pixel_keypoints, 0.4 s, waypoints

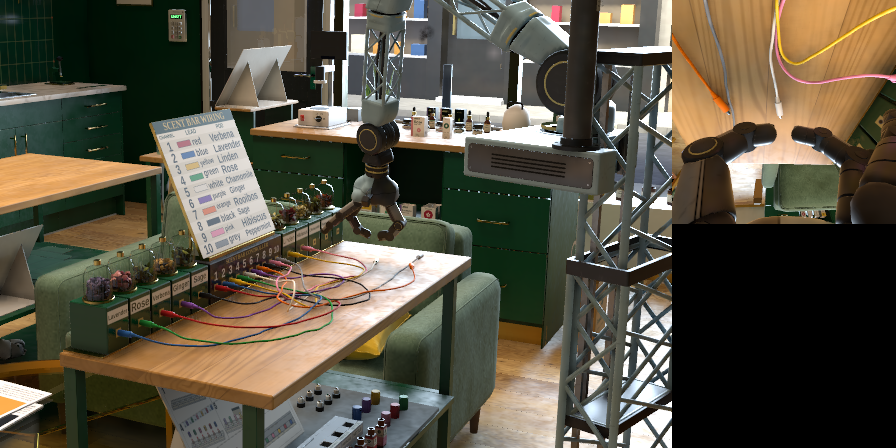R 98 35 2658, -2 91 41, -93 -17 32, 17, tips 0 -21 158, 30 124 157, 0 19 160, -30 122 159. Base. Camera 1569, 2 -98 -22

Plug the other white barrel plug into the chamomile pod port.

R540466501543531502532529500t500502500i500500501m500497499r500503497 B500500500
